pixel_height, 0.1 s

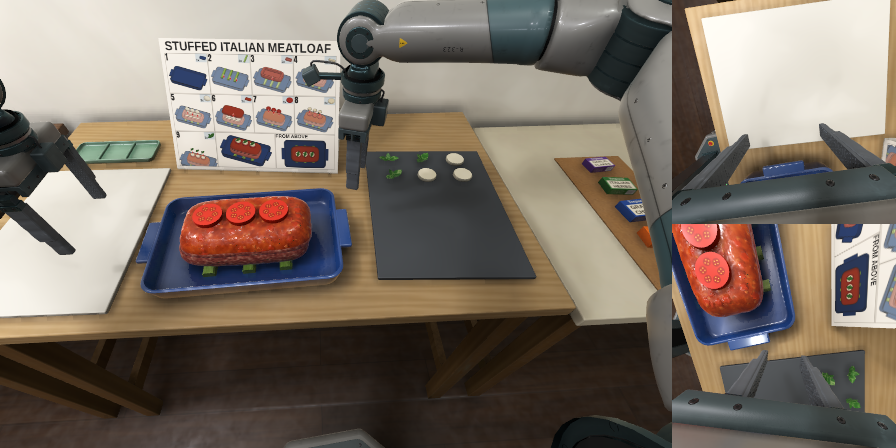R 43 431 506, 0 100 0, 26 0 97, 59. L -477 451 395, 0 100 0, -7 0 100, 128. Base. Head -9 49. Camera 548, 0 76 65, 100 0 0

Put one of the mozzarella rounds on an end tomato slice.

R383166102501516499500 L081218098 B500500500
